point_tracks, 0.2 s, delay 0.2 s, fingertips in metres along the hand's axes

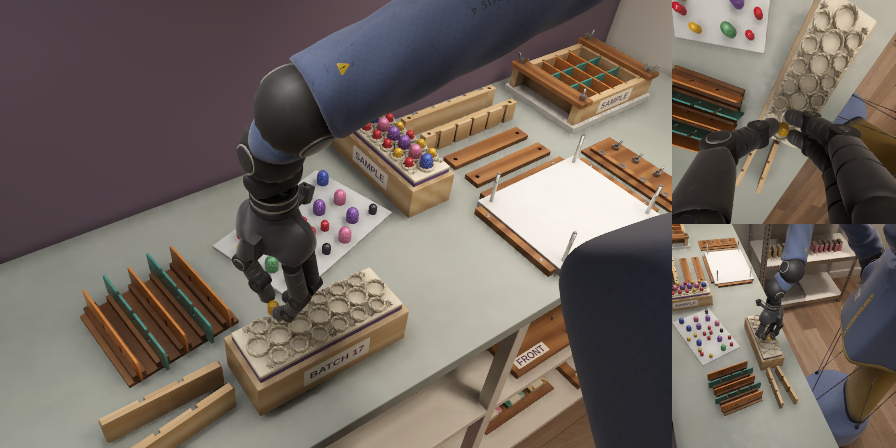R -84 103 902, -5 71 70, 84 41 -36, 7, tips 0 -17 177, 15 10 177, -15 15 179. Camera 866, 4 -72 -69
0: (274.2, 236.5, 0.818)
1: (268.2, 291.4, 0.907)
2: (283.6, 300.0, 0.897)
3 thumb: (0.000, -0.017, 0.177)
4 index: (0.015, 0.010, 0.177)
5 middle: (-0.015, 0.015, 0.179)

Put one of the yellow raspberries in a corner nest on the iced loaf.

0: (277.9, 265.0, 0.795)
1: (273.3, 320.9, 0.881)
2: (285.5, 327.0, 0.875)
3 thumb: (0.000, -0.015, 0.176)
5 middle: (-0.015, 0.011, 0.178)
